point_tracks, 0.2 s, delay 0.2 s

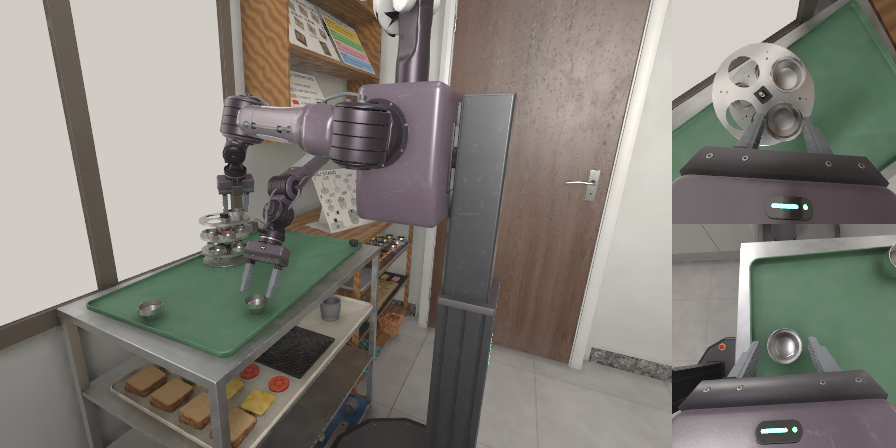R -201 169 878, -22 95 -23, -91 -12 39, 68. L -339 -51 1169, -15 82 56, 91 -11 40, 54. Base. Camera 464, 1 -96 -27
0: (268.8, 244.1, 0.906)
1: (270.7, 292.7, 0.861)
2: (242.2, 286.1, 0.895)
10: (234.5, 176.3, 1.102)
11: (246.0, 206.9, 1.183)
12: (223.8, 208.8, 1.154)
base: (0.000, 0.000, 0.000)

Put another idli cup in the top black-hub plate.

0: (268.6, 250.9, 0.910)
1: (267.4, 298.8, 0.869)
2: (245.2, 293.4, 0.896)
10: (235.2, 182.0, 1.108)
11: (248.7, 211.9, 1.192)
12: (222.1, 214.3, 1.156)
